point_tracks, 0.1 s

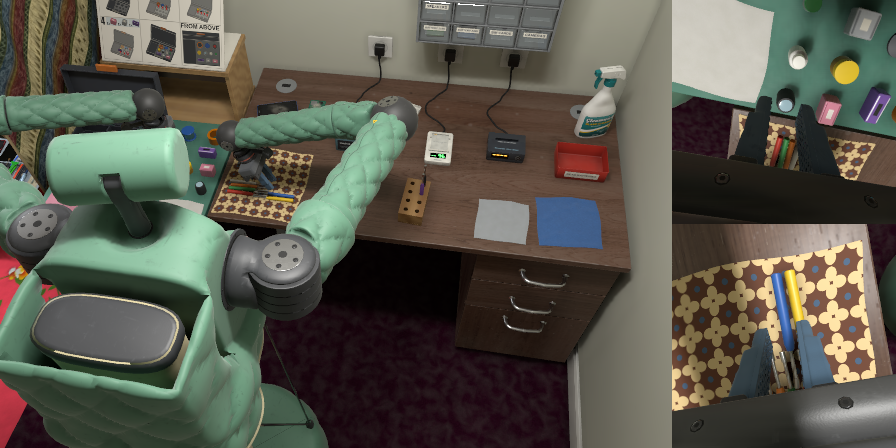R -200 -128 1888, 46 58 67, -18 80 -57, 23. L -495 -198 1829, 5 59 81, 18 -80 57, 23. Base. Camera 1673, -5 -59 -81
0: (247.9, 155.4, 1.807)
1: (271.2, 175.9, 1.900)
2: (267.8, 186.5, 1.876)
10: (156.2, 127.3, 1.732)
11: (170.1, 151.0, 1.841)
12: (165.2, 161.6, 1.817)
base: (0.000, 0.000, 0.000)

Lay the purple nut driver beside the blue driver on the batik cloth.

0: (247.6, 154.5, 1.805)
1: (271.0, 175.1, 1.898)
2: (267.6, 185.7, 1.874)
10: (156.4, 127.3, 1.732)
11: (170.2, 150.9, 1.841)
12: (165.3, 161.6, 1.817)
